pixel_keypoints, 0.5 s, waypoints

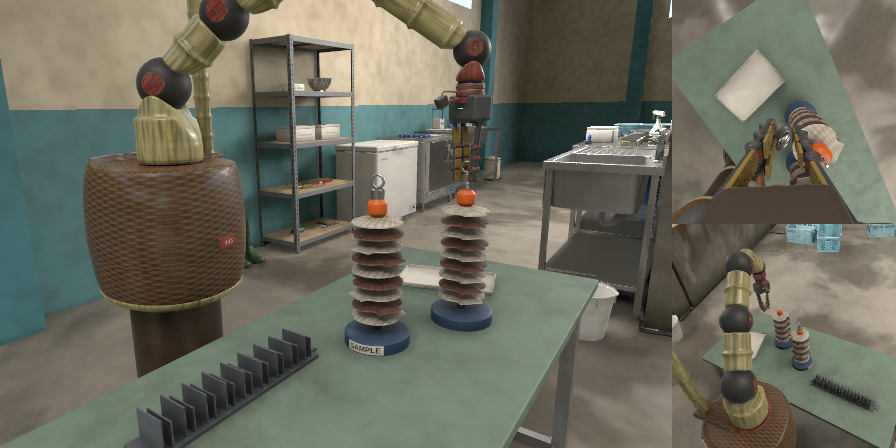R 311 -122 1152, 2 97 24, 46 20 -86, 26. Base. Camera 490, -2 -97 -24

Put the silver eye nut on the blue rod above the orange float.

R634293421626377420638378425 B500500500
